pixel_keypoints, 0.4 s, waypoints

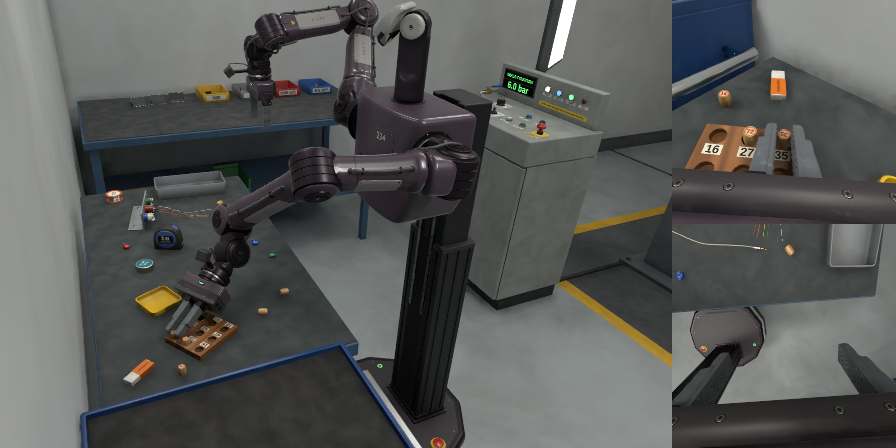R -226 -311 1589, -4 88 48, -43 -45 79, 110. L -336 222 1119, -47 75 -47, -86 -28 42, 15. Base. Camera 775, 5 -88 -48

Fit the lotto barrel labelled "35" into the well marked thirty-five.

R423283500431353500417334500 L373588499331651503349662497 B500499500
